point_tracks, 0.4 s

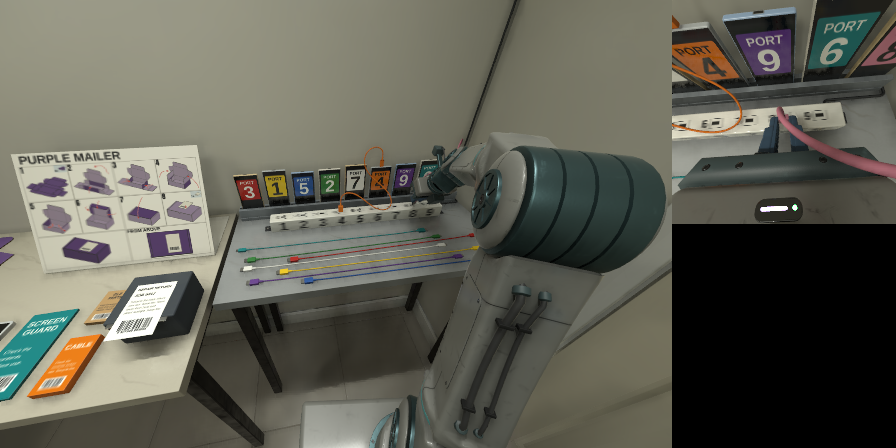R 265 -84 729, -11 21 97, 99 -10 13, 14. Head -2 38. Camera 464, 0 -79 -61
0: (436.7, 182.9, 0.612)
1: (411.5, 197.7, 0.726)
2: (421.3, 196.8, 0.731)
head: (-0.033, 0.661)

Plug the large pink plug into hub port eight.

0: (435.3, 183.2, 0.618)
1: (412.6, 197.6, 0.733)
2: (418.3, 197.1, 0.736)
